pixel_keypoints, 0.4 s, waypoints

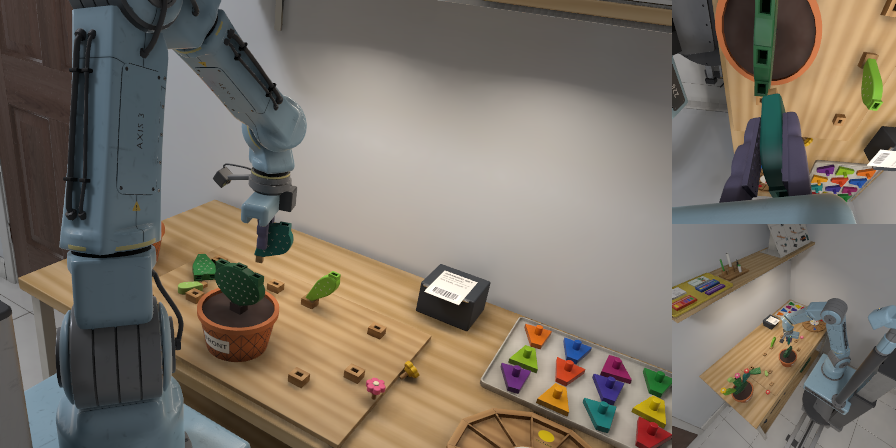R -119 21 983, -11 90 42, 21 -39 90, 17. Camera 1439, 10 -90 -42

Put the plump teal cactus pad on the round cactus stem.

R434428483426531492432525475
